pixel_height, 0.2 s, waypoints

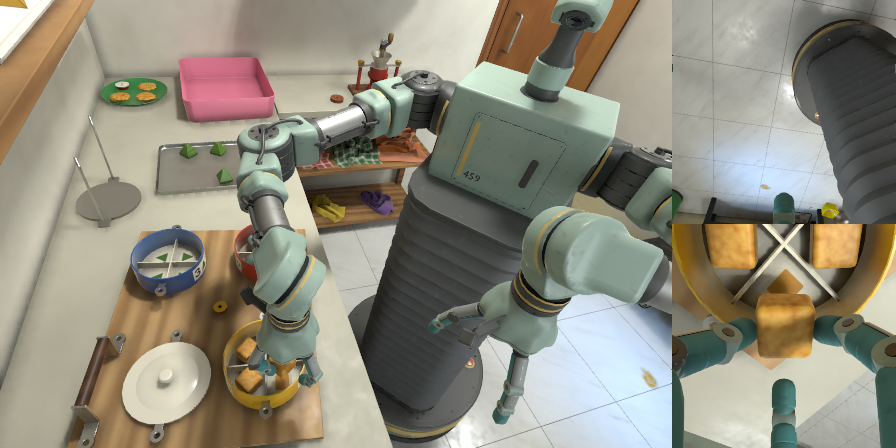R -18 618 293, 0 100 0, 93 0 37, 46, tips 0 -28 146, 25 15 149, -31 18 146. L 276 495 261, 0 100 0, -83 0 55, 142, tips 0 82 147, 71 -41 147, -71 -41 147. Base. Camera 732, 7 69 72, 99 -10 0

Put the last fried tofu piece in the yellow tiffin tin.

R287368094500498500498t500501500i499498500m500500500 L486355238 B500500500
